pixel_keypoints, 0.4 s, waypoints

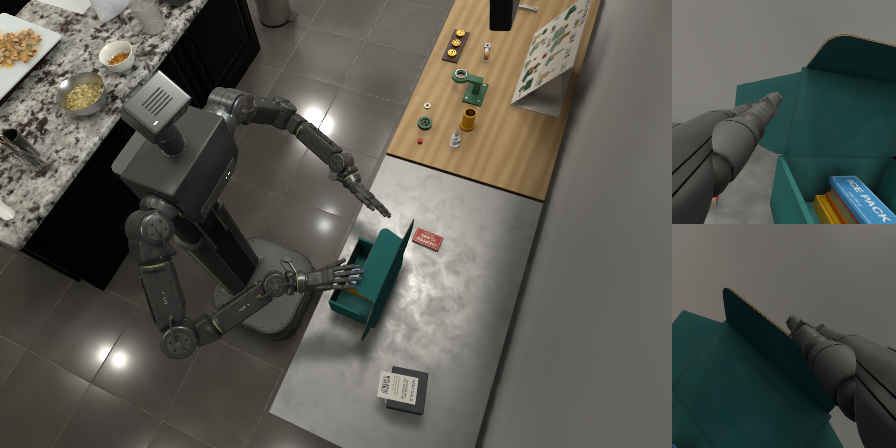R 17 160 1363, 68 21 70, 72 -34 -60, 24, tips 47 87 63, 22 118 83, 4 129 86, -15 122 81, -34 102 73. L 88 -20 1533, -7 99 14, -90 -12 42, 25, tips 46 -87 63, 22 -121 81, 3 -129 86, -15 -122 82, -33 -100 75. Base. Camera 1549, -9 -43 -90

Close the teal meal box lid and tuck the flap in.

R481648455501613461515621456t499500500i500502499m500500499r500499501l500501498 L555438506546490471564491480t500500500i500500500m500500500r500501500l500499498 B500500500
